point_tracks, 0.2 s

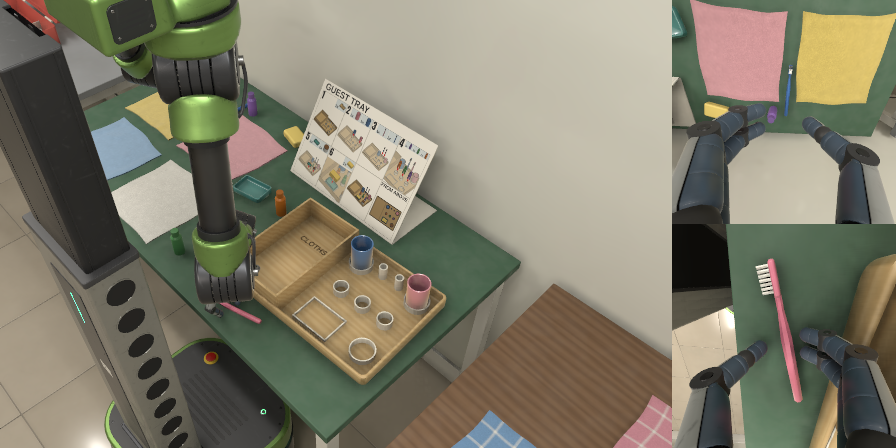R -271 201 1602, 0 69 72, 57 -59 57, 36, tips 0 -27 145, 12 26 147, -12 25 147. L -381 -530 1936, 0 69 72, -66 -54 52, 40, tips 0 29 146, 12 -28 146, -12 -28 146. Base. Camera 1312, 0 -69 -72
0: (220.2, 273.2, 1.515)
1: (218.6, 311.4, 1.586)
2: (233.6, 296.6, 1.617)
3: (0.000, -0.027, 0.145)
4: (0.012, 0.026, 0.147)
5: (-0.012, 0.025, 0.147)
10: (202.2, 9.4, 1.849)
11: (202.6, 42.7, 1.951)
12: (213.7, 50.7, 1.920)
13: (0.000, 0.029, 0.146)
14: (0.012, -0.028, 0.146)
15: (-0.012, -0.028, 0.146)
base: (0.000, 0.000, 0.000)

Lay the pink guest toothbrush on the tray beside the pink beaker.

0: (220.8, 272.3, 1.516)
1: (220.2, 311.2, 1.585)
2: (233.2, 295.2, 1.619)
3: (0.000, -0.027, 0.146)
5: (-0.012, 0.026, 0.147)
10: (202.1, 9.4, 1.849)
11: (202.6, 42.8, 1.951)
12: (213.7, 50.7, 1.920)
14: (0.012, -0.027, 0.146)
15: (-0.012, -0.027, 0.146)
